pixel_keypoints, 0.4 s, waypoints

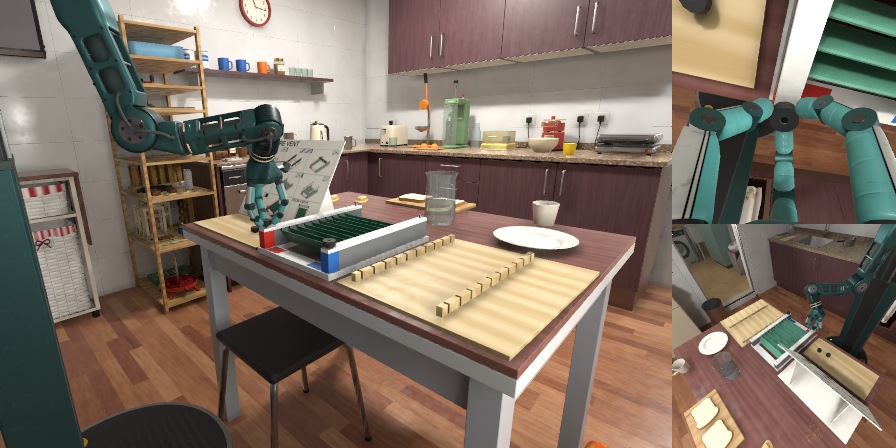R -177 -13 949, 3 97 26, 46 22 -86, 25, tips 0 -20 153, 18 11 153, -18 10 153. Base. Camera 322, -2 -96 -26

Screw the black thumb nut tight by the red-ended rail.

R426420500432489493427493506t500509496i489494495m512493495 B500500500
